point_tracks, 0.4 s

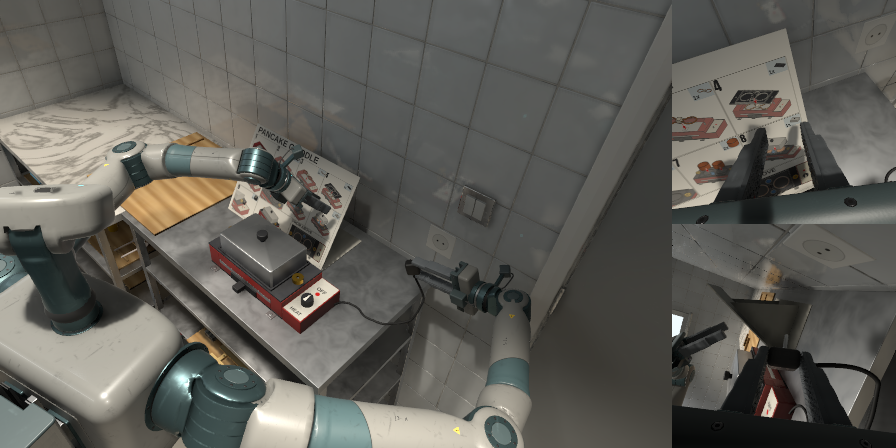R 216 116 1195, -68 -28 68, 29 75 59, 39. L -43 -54 1259, 54 30 78, 57 55 -61, 41. Base. Camera 981, 5 -76 -65
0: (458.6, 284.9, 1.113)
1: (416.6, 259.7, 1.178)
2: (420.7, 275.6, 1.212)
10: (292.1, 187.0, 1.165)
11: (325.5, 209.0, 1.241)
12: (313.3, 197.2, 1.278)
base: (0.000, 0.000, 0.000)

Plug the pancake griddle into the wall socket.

0: (455.1, 289.7, 1.131)
1: (425.0, 259.2, 1.212)
2: (424.8, 264.9, 1.224)
10: (292.1, 187.0, 1.165)
11: (325.5, 209.0, 1.241)
12: (313.2, 197.2, 1.278)
